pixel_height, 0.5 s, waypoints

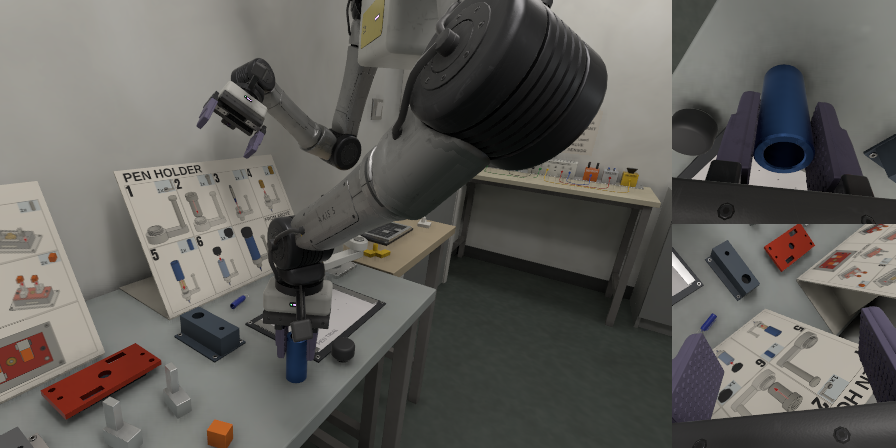R -207 77 757, -13 64 -76, -77 -55 -33, 94. L -38 360 490, 0 100 0, -100 0 6, 33. Base. Camera 418, 2 31 95, 100 -6 0

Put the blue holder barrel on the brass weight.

R228134341 L300296134500441500467 B500500500
